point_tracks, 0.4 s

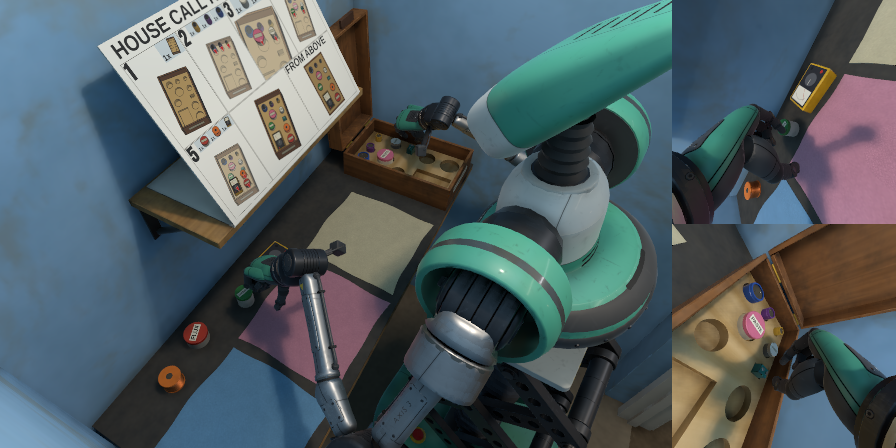R 218 -252 1294, 26 23 94, -85 -40 33, 11, tips 15 28 125, 15 66 126, 6 43 73, -10 40 66, -21 39 60. L -146 153 967, -19 76 62, 64 57 -52, 34, tips 15 -13 124, 15 -81 125, 6 -43 74, -10 -40 66, -21 -39 60. Base. Camera 912, -3 -65 -76
0: (405.6, 117.4, 1.182)
1: (415.0, 137.9, 1.289)
2: (405.2, 134.3, 1.300)
3: (0.015, 0.028, 0.125)
4: (0.015, 0.066, 0.126)
5: (0.006, 0.043, 0.073)
6: (-0.010, 0.040, 0.066)
7: (-0.021, 0.039, 0.060)
10: (273.4, 253.4, 0.893)
11: (274.9, 301.7, 0.953)
12: (261.0, 285.4, 0.981)
13: (0.015, -0.013, 0.124)
14: (0.015, -0.081, 0.125)
15: (0.006, -0.043, 0.074)
16: (-0.010, -0.040, 0.066)
17: (-0.021, -0.039, 0.060)
base: (0.000, 0.000, 0.000)

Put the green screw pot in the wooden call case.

0: (405.5, 115.3, 1.133)
1: (414.1, 139.1, 1.239)
2: (403.6, 135.8, 1.249)
4: (0.015, 0.065, 0.126)
5: (0.006, 0.044, 0.074)
6: (-0.010, 0.040, 0.065)
10: (269.0, 252.5, 0.900)
11: (266.2, 299.9, 0.961)
12: (256.0, 281.5, 0.992)
16: (-0.010, -0.040, 0.065)
17: (-0.021, -0.039, 0.059)
